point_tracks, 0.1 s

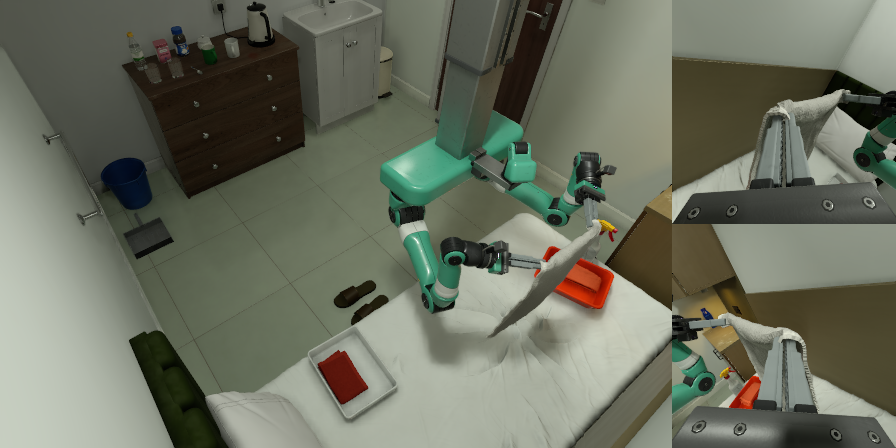R 552 109 1159, 99 15 7, -12 95 -30, 3. L 748 3 1251, -24 83 -51, -91 -37 -19, 3. Base. Camera 2087, -2 -67 -74
0: (496.5, 257.1, 1.151)
1: (539.1, 259.2, 1.163)
2: (539.2, 267.4, 1.156)
10: (588.5, 191.3, 1.312)
11: (588.0, 222.4, 1.249)
12: (594.2, 225.3, 1.253)
base: (0.000, 0.000, 0.000)

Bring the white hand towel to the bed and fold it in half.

0: (496.5, 257.1, 1.151)
1: (539.2, 259.7, 1.162)
2: (539.3, 266.9, 1.156)
10: (588.6, 191.3, 1.312)
11: (588.5, 222.6, 1.249)
12: (594.0, 225.2, 1.253)
